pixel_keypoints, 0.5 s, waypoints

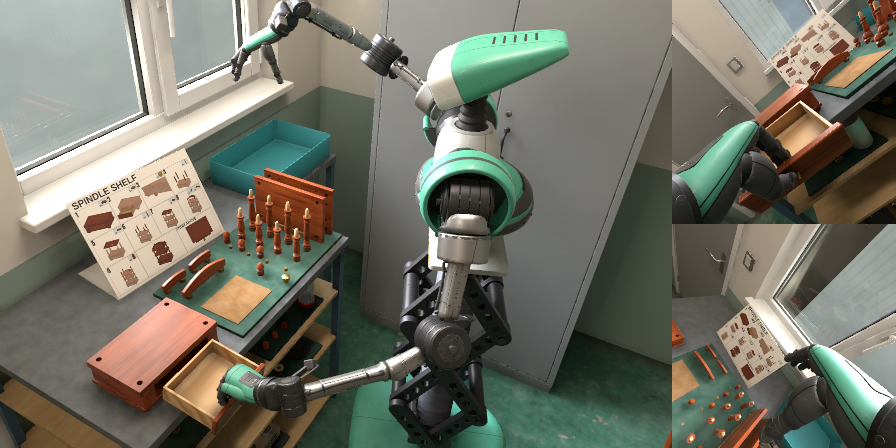R -205 -384 1497, -3 82 56, -99 -10 10, 96, tips 15 -12 123, 21 106 124, 4 106 125, -13 107 122, -28 104 102. L -227 383 1290, -37 61 70, 73 66 -18, 8, tips 15 -27 125, 22 -50 126, 4 -50 124, -13 -47 122, -27 -48 109. Base. Camera 1112, 3 -82 -57

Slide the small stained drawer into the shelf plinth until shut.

R419212500 L408714504399752506392743504t501480495i498513495m500501499r501501500l500500500
